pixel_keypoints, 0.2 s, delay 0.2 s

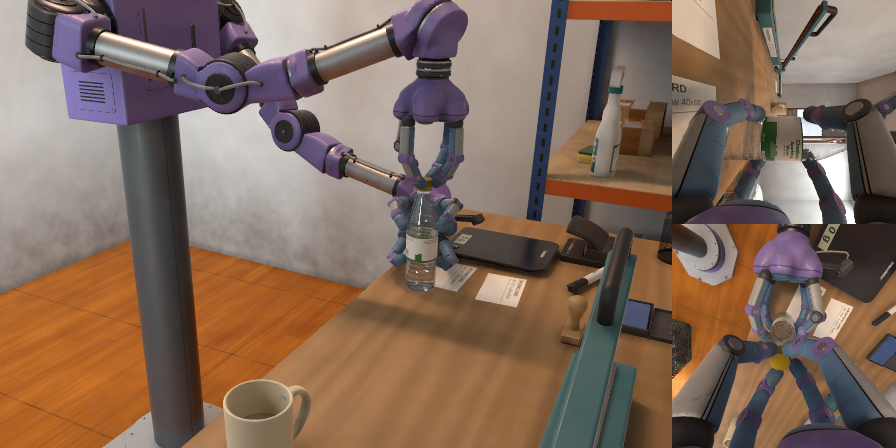R 166 -84 1125, -1 94 34, 65 26 -71, 22, tips 0 -26 178, 18 -8 177, 7 16 176, -22 8 177. L 164 35 1173, -18 35 -92, 69 -62 -37, 79, tips 0 50 177, 49 1 178, 0 -49 177, -49 -1 177. Camera 530, 0 -94 -35

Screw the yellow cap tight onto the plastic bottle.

R593334500588429496591435505t500518490i478515486m486482489r525479485 L587493500601506502568546497t500488496i483487494m511514496r513512496
